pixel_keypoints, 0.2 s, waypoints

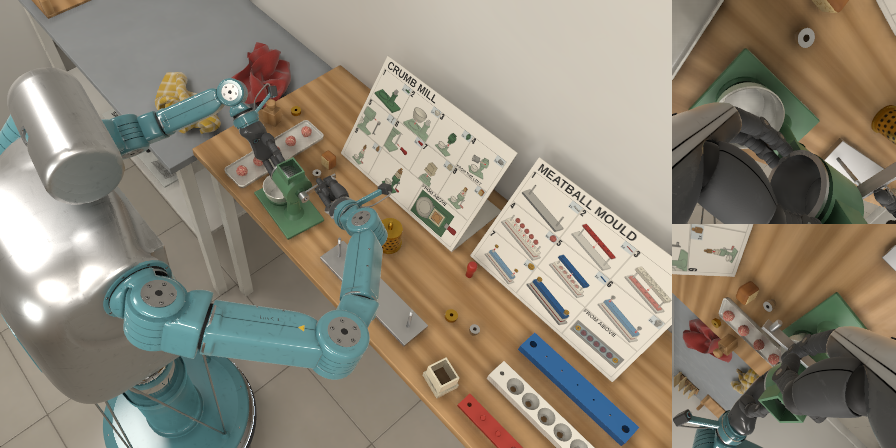R -45 -113 1373, -57 -78 24, -8 35 94, 0, tips 32 78 94, 28 108 122, 5 40 64. L -131 -132 1479, 55 70 -46, -1 -54 -84, 61, tips 15 -9 124, 24 -85 125, 6 -85 125. Base. Camera 2150, 1 -56 -83

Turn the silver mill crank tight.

R506501521477438521476444520t500500500i500500500m500500500 L422371500444405504447429496t501483499i499508500m500508499 B500500500
